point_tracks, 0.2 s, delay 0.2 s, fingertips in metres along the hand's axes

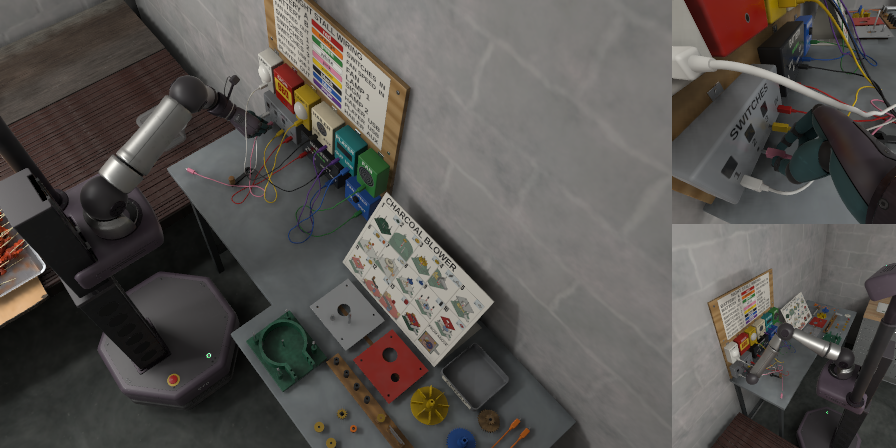R -239 -343 2018, 51 1 86, 62 68 -38, 1, tips 15 34 124, 16 56 126, 6 45 63, -10 43 56, -22 42 51. Base. Camera 1634, 1 -50 -87
0: (243.9, 118.5, 1.916)
1: (264.5, 122.5, 2.023)
2: (268.1, 126.2, 2.014)
3 thumb: (0.015, 0.034, 0.124)
4 index: (0.016, 0.056, 0.126)
5 middle: (0.006, 0.045, 0.063)
6 ring: (-0.010, 0.043, 0.056)
7 little: (-0.022, 0.042, 0.051)
base: (0.000, 0.000, 0.000)

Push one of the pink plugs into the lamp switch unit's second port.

0: (244.6, 117.2, 1.914)
1: (265.0, 122.1, 2.022)
2: (268.2, 125.7, 2.014)
3 thumb: (0.016, 0.046, 0.121)
4 index: (0.018, 0.043, 0.121)
6 ring: (-0.011, 0.043, 0.056)
7 little: (-0.021, 0.041, 0.051)
